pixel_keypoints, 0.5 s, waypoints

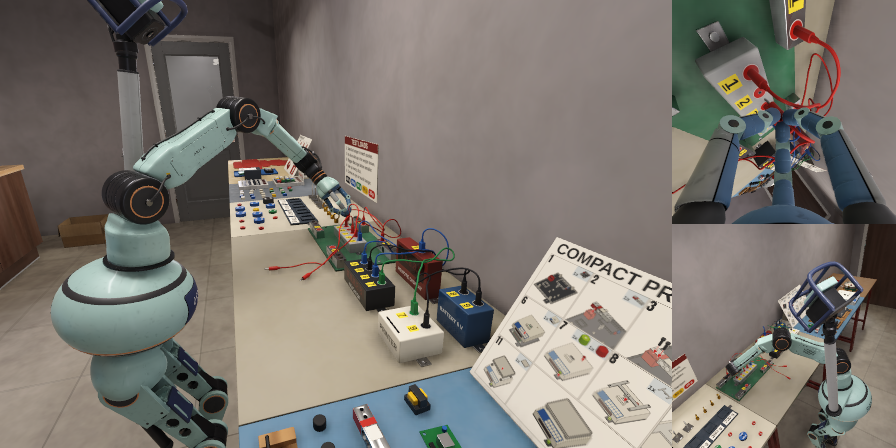R 40 -49 1318, 63 77 -8, 61 -56 -57, 5, tips 0 -14 147, 8 2 145, -9 3 146. Base. Camera 499, -1 -94 -33

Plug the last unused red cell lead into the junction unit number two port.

R488451507508487500510484505i492499496m508499496 B500500500
